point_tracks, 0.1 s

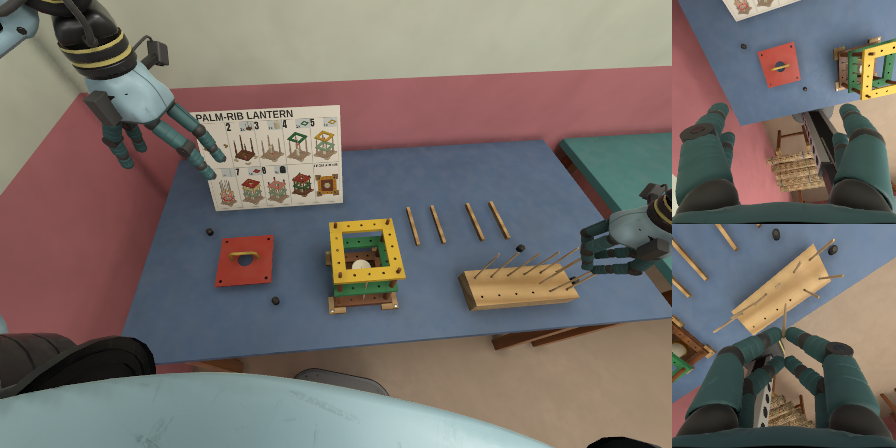R 481 65 499, 0 54 84, 86 42 -27, 2, tips 19 -9 131, 19 9 131, -19 7 131, -19 -6 131. L -248 -100 407, 0 55 83, 99 14 -10, 112, tips 19 66 131, 19 -66 131, -19 -66 131, -19 66 131. Base. Camera 720, 0 -55 -84
0: (658.8, 222.9, 0.398)
1: (586.8, 255.0, 0.502)
2: (600.1, 260.4, 0.496)
3: (0.019, -0.009, 0.131)
4: (0.019, 0.009, 0.131)
5: (-0.019, 0.007, 0.131)
6: (-0.019, -0.006, 0.131)
10: (117.6, 77.5, 0.307)
11: (212.0, 162.2, 0.401)
12: (131.4, 151.8, 0.413)
13: (0.019, 0.066, 0.131)
14: (0.019, -0.066, 0.131)
15: (-0.019, -0.066, 0.131)
16: (-0.019, 0.066, 0.131)
base: (0.000, 0.000, 0.000)

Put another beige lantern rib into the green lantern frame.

0: (675.9, 190.2, 0.352)
1: (593.6, 233.8, 0.455)
2: (607.1, 238.9, 0.450)
3: (0.019, -0.007, 0.130)
4: (0.019, 0.006, 0.130)
5: (-0.019, 0.005, 0.130)
6: (-0.019, -0.004, 0.130)
10: (117.5, 77.5, 0.307)
11: (212.0, 162.1, 0.401)
12: (131.6, 151.7, 0.414)
